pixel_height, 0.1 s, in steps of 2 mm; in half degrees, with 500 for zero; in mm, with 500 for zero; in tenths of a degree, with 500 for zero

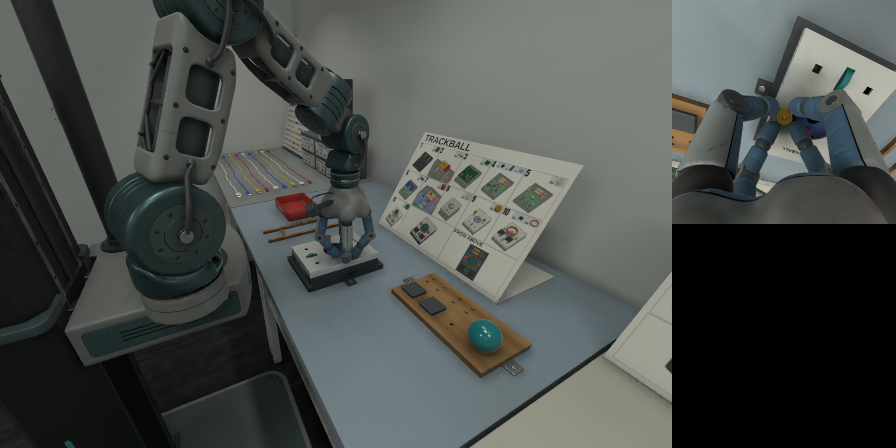R 12 360 586, -1 100 0, -6 0 100, 24, tips 0 -22 158, 21 0 157, 0 21 158, -22 0 158. Base. Camera 1224, -1 45 90, 100 2 0

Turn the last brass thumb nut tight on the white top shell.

R344250432500445500501t500500500i500500500m500500500r500500500 B500500500
